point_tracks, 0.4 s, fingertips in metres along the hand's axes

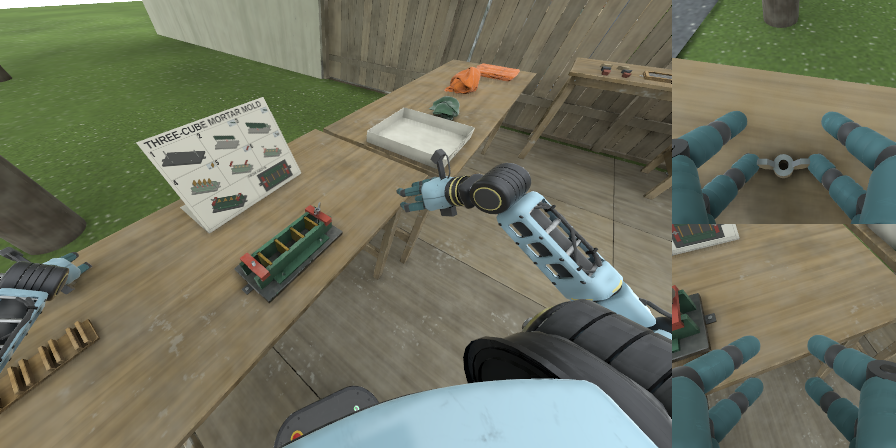R 194 -76 584, -37 -7 93, 88 -36 32, 34, tips 19 -25 131, 19 25 131, -19 25 131, -19 -25 131. L -723 134 585, -68 11 72, 50 -65 58, 54, tips 19 35 131, 19 -35 131, -19 -27 130, -19 27 131. Base. Camera 562, 0 -67 -75
0: (448.1, 191.3, 0.473)
1: (401.5, 197.3, 0.576)
2: (417.3, 190.7, 0.593)
3 thumb: (0.019, -0.025, 0.131)
4 index: (0.019, 0.025, 0.131)
5 middle: (-0.019, 0.025, 0.131)
6 ring: (-0.019, -0.025, 0.131)
10: (47.4, 277.1, 0.499)
11: (74.9, 263.7, 0.607)
12: (40.8, 285.6, 0.564)
13 thumb: (0.019, 0.035, 0.131)
14 index: (0.019, -0.035, 0.131)
15 middle: (-0.019, -0.027, 0.130)
16 ring: (-0.019, 0.027, 0.131)
base: (0.000, 0.000, 0.000)

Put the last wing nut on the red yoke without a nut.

0: (448.2, 191.3, 0.473)
1: (401.6, 197.3, 0.576)
2: (417.4, 190.7, 0.593)
6 ring: (-0.019, -0.024, 0.130)
10: (61.7, 278.2, 0.477)
11: (96.6, 260.6, 0.591)
12: (61.0, 280.0, 0.554)
15 middle: (-0.019, -0.015, 0.127)
16 ring: (-0.019, 0.014, 0.128)
